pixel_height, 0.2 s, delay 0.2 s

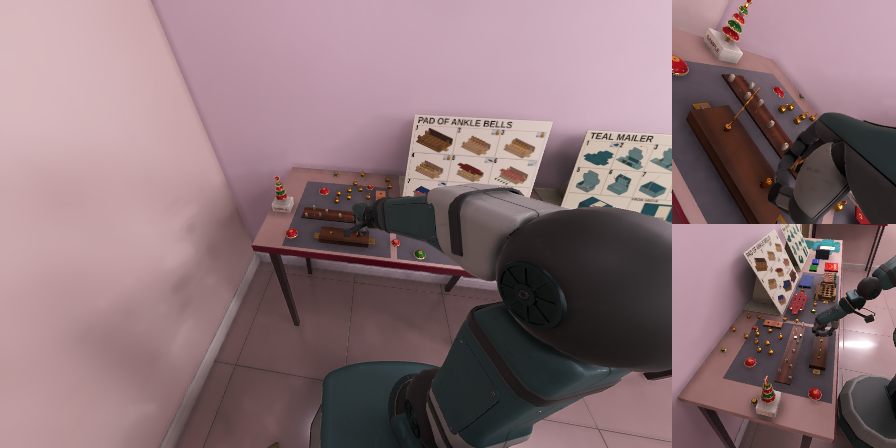R 72 530 494, -2 99 12, -18 -12 98, 0, tips 18 39 106, 19 52 108, 7 43 69. Base. Camera 579, 0 71 70, 100 0 0

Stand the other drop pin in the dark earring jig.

R357230044500500500500t500499500i500501500m500500500
